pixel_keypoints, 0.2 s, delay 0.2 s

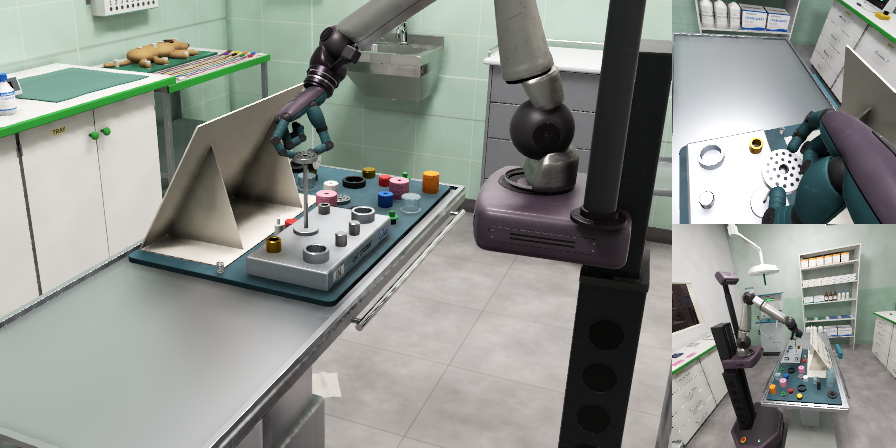R -57 -121 1464, 16 99 4, -90 16 -41, 26, tips 17 19 107, 16 74 108, 7 45 62, -10 43 56, -22 42 51. Base. Camera 635, 0 -93 -37

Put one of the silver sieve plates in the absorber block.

R458311502476404500461408504t500505499i501495498m500500500r500500500l500500500 B500500500
